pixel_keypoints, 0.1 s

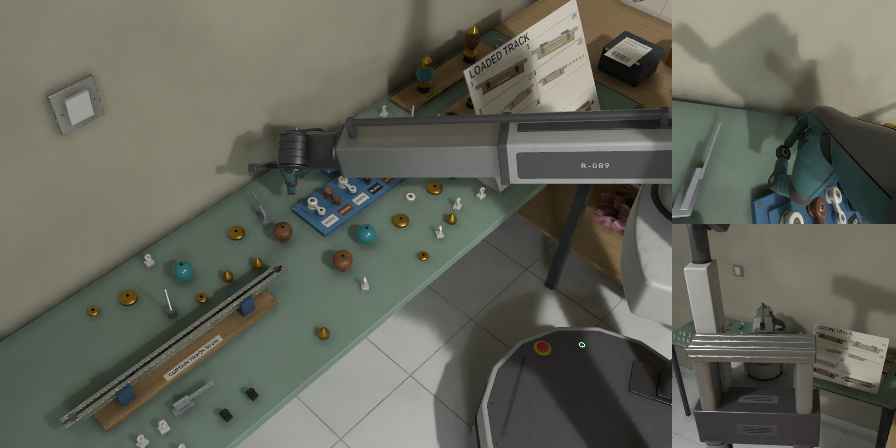R -101 -92 1654, 1 66 75, -7 -75 66, 3, tips 18 31 104, 18 65 105, 7 34 80, -9 30 73, -18 31 65. Base. Camera 1203, 0 -67 -74

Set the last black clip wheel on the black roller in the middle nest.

R468371500470433501470426499t499500500i500498499m500500500r500500499l501500501 B500500500
